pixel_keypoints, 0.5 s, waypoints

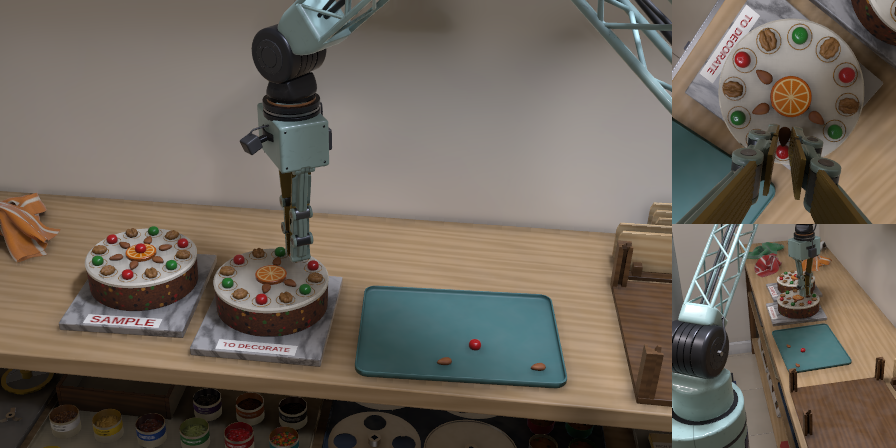R -65 35 1506, 2 88 48, -37 -44 82, 14. Camera 883, 0 -88 -48

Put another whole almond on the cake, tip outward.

R459446505463546507457535504
